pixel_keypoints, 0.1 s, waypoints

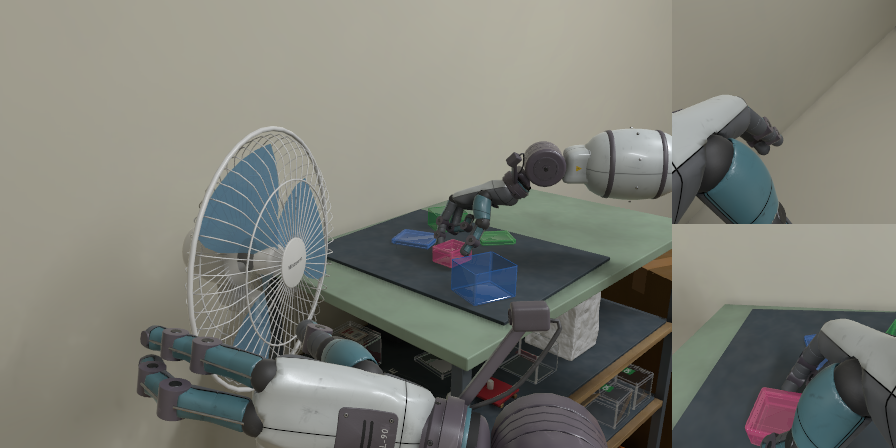R 254 43 1343, -41 91 -8, -62 -22 75, 32, tips 23 21 153, 22 92 155, 9 55 78. L -78 98 511, -62 -21 76, 77 1 63, 119, tips 21 14 152, 30 -130 154, 6 -130 154. Base. Camera 537, -3 -95 -32

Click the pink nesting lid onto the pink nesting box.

R638443503623520507610515499t501516498i502485497m500500500 L493770500i500500500m500500500 B500500500
